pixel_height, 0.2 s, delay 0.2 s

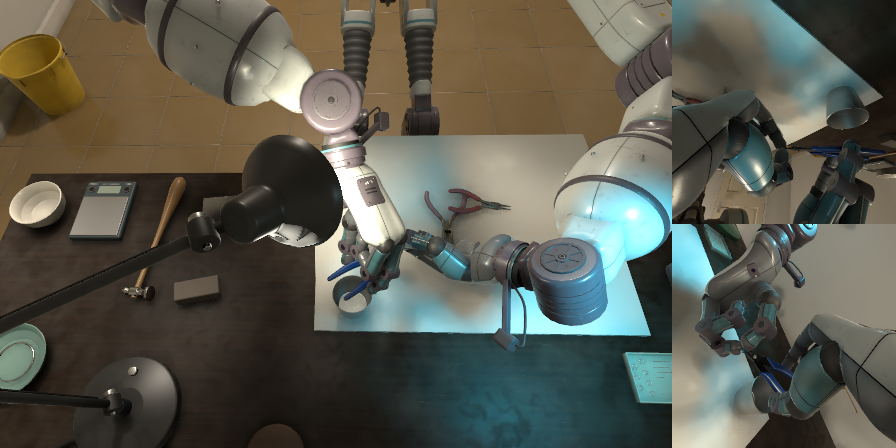R 12 619 271, -21 91 -35, 56 -18 -81, 27, tips 22 24 153, 22 88 154, 9 56 79. L 73 624 331, -89 -3 46, -15 -92 -35, 0, tips 25 -49 133, 27 -69 135, 9 -55 85. Camera 741, -4 87 50, 100 5 0

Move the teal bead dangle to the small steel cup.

R353275122498500501485t502510499i501491498m500500500 L390240119500500499500t501498499i500501500m500500500
